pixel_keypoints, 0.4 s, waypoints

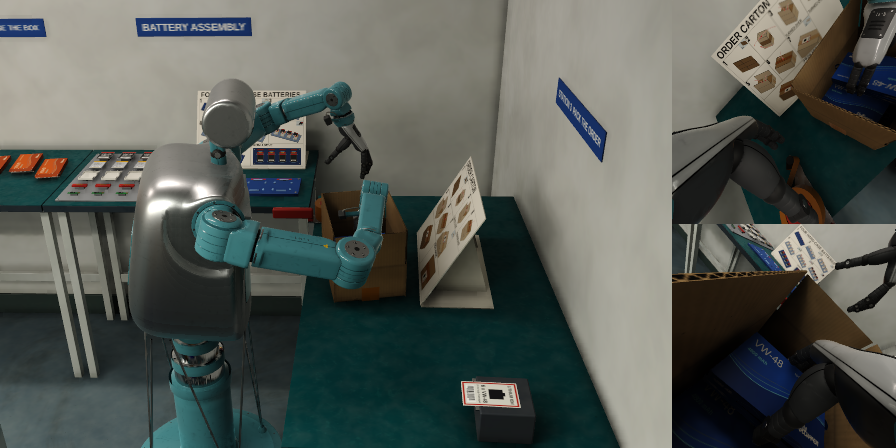R 74 62 2062, 2 92 40, -13 -39 91, 84, tips 15 -3 125, 21 97 126, 4 95 126. L 30 -171 2237, -36 82 45, -93 -36 -8, 96, tips 15 10 124, 21 -104 125, 4 -104 125. Base. Camera 1066, -1 -90 -45

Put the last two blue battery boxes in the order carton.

R525485506528554509523534502t503527502i499474502m500497501 L523363500491404500526425500t500500500i500499500m500500501 B500500500
